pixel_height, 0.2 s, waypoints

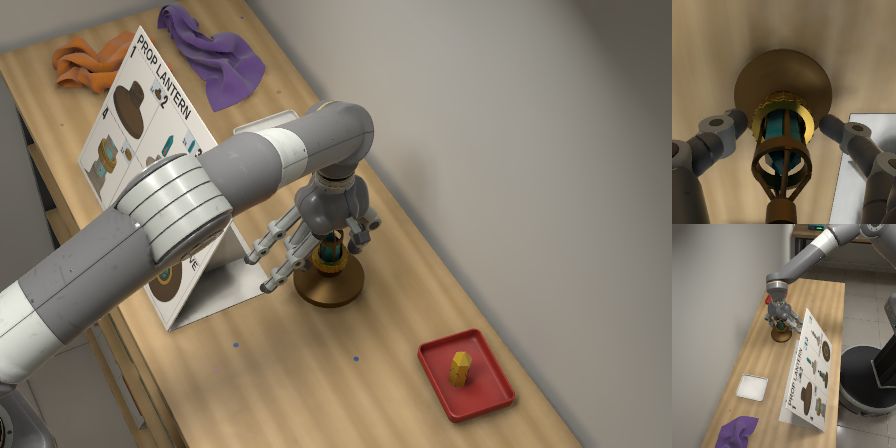R 45 1338 1056, 0 100 0, -90 0 -43, 66, tips 0 -46 176, 30 122 159, 0 44 178, -30 124 157. Camera 1414, 3 77 64, 100 -4 0

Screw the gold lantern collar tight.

R329251076500500500491t500505500i500503497m500495500r500499501
